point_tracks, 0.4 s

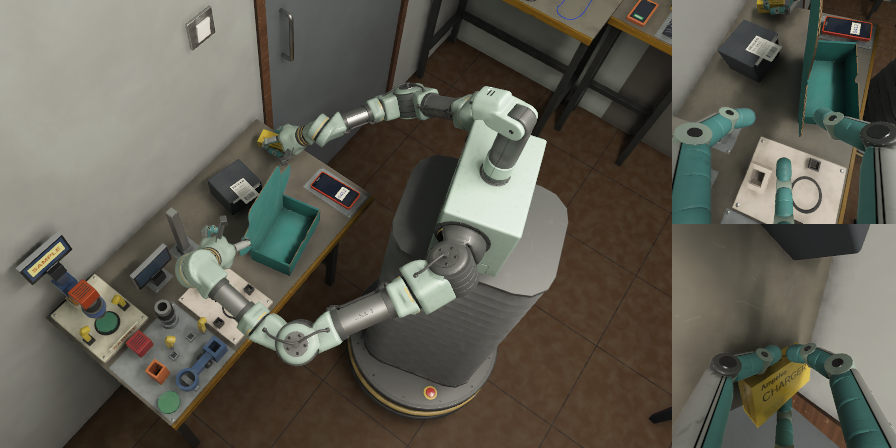R -206 -244 1954, -71 11 70, -37 -90 -23, 37, tips 0 -12 147, 11 5 146, -48 28 147. L -278 51 1616, 13 -21 97, 96 -20 -17, 67, tips 0 42 147, 36 -21 147, -36 -21 147. Base. Camera 1647, 5 -48 -88
0: (294.6, 137.6, 1.870)
1: (272.8, 153.8, 1.960)
2: (265.6, 136.9, 1.947)
3: (0.000, -0.012, 0.147)
4: (0.011, 0.005, 0.146)
5: (-0.048, 0.028, 0.147)
10: (212.9, 254.6, 1.500)
11: (243.6, 239.3, 1.608)
12: (212.1, 245.9, 1.623)
13: (0.000, 0.042, 0.147)
14: (0.036, -0.021, 0.147)
15: (-0.036, -0.021, 0.147)
base: (0.000, 0.000, 0.000)

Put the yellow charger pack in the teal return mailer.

0: (319.3, 144.6, 1.841)
1: (294.6, 165.2, 1.917)
2: (286.5, 154.4, 1.903)
3: (0.000, -0.010, 0.146)
4: (0.008, 0.007, 0.146)
5: (-0.041, 0.024, 0.147)
10: (213.2, 254.4, 1.499)
11: (243.9, 239.1, 1.608)
12: (212.3, 245.8, 1.623)
